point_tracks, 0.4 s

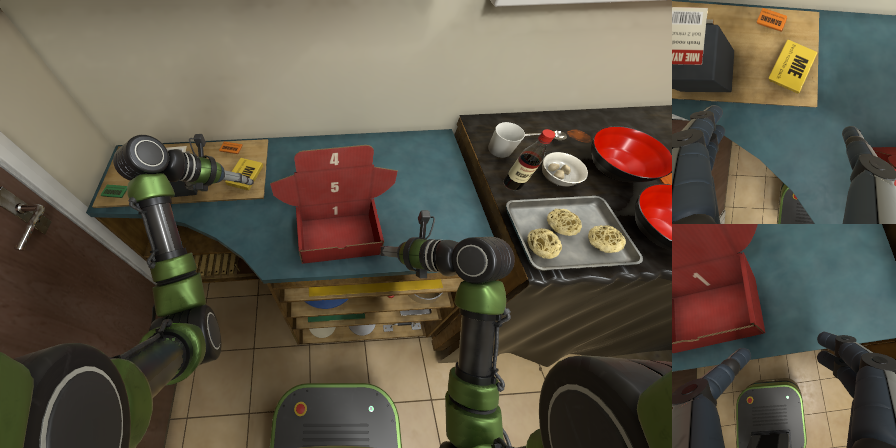R 168 60 730, 0 1 100, 100 0 0, 73, tips 0 -46 146, 12 44 147, -12 44 146. L -302 -109 812, -3 6 100, 100 -2 4, 126, tips 0 75 145, 12 -74 146, -12 -74 146. Base. Head 0 57. Camera 778, -1 -54 -84
0: (420.7, 253.0, 0.610)
1: (386.8, 248.7, 0.730)
2: (426.9, 248.9, 0.730)
3: (0.000, -0.046, 0.146)
4: (0.012, 0.044, 0.147)
5: (-0.012, 0.044, 0.146)
10: (200.5, 170.3, 0.693)
11: (247.1, 180.4, 0.815)
12: (190.1, 181.5, 0.810)
13: (0.000, 0.075, 0.145)
14: (0.012, -0.074, 0.146)
15: (-0.012, -0.074, 0.146)
base: (0.000, 0.000, 0.000)
head: (-0.002, 1.000)

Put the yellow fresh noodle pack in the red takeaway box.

0: (417.6, 252.5, 0.610)
1: (384.4, 248.4, 0.730)
2: (424.6, 248.4, 0.729)
3: (0.000, -0.046, 0.145)
4: (0.012, 0.045, 0.147)
5: (-0.012, 0.045, 0.146)
10: (198.3, 170.7, 0.695)
11: (245.3, 180.7, 0.817)
12: (188.5, 182.0, 0.812)
14: (0.012, -0.074, 0.147)
15: (-0.012, -0.073, 0.147)
base: (0.012, 0.100, -0.148)
